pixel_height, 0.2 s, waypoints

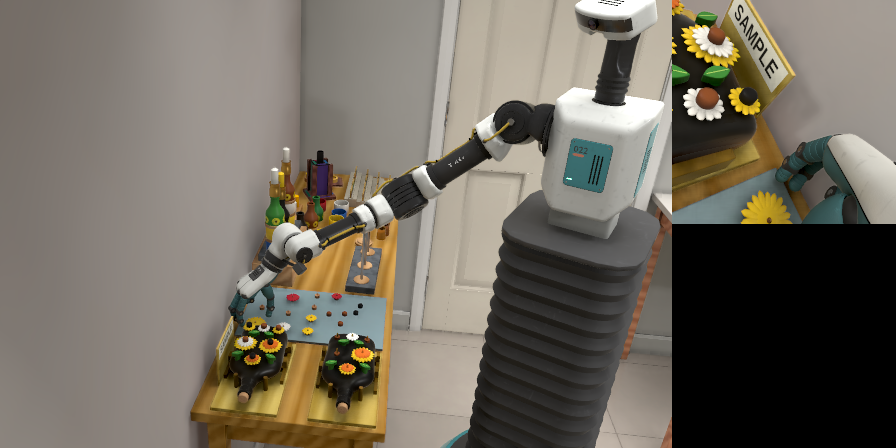R -176 947 1348, 0 100 0, -87 -1 -49, 62, tips 15 8 124, 24 85 126, 6 86 125, -10 40 66, -22 39 60. Base. Camera 977, 2 45 89, 100 -4 0

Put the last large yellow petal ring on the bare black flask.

R254318021500500500499t500500500i500500500m500500500r500500499l500500500 B500500500
